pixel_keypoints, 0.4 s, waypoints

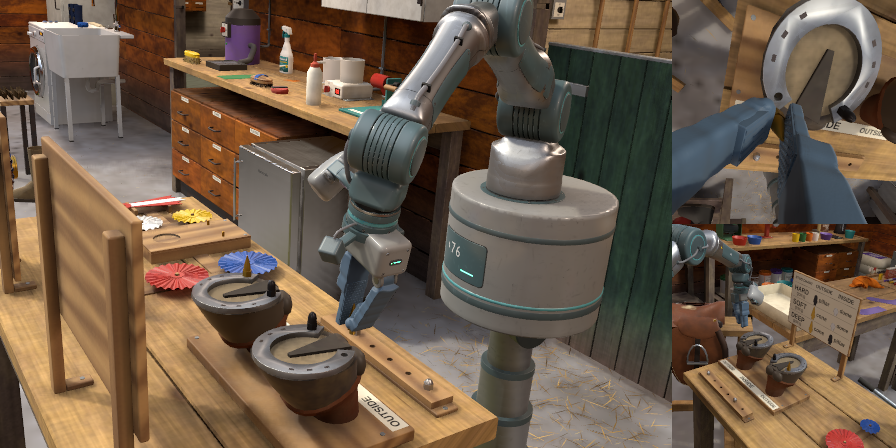R 20 123 979, -16 86 49, -52 -50 70, 10. Base. Camera 622, 5 -94 -34

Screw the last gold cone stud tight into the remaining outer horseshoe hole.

R527530504516651507508637500 B501501500
